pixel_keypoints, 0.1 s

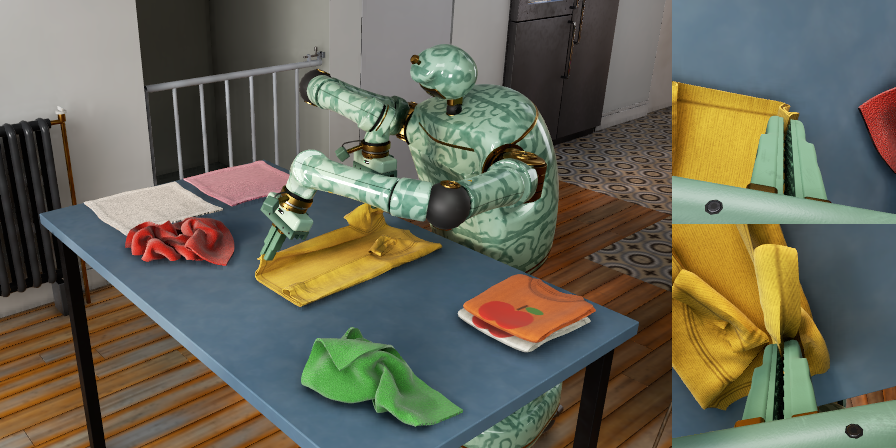R 90 -52 1767, -1 91 41, -57 -34 75, 3. L -146 62 1585, -44 83 35, -61 -56 56, 4. Base. Camera 1553, 0 -92 -40

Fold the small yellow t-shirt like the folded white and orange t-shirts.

R544400492544474494541470491 L458475496431539497435546499 B500500500
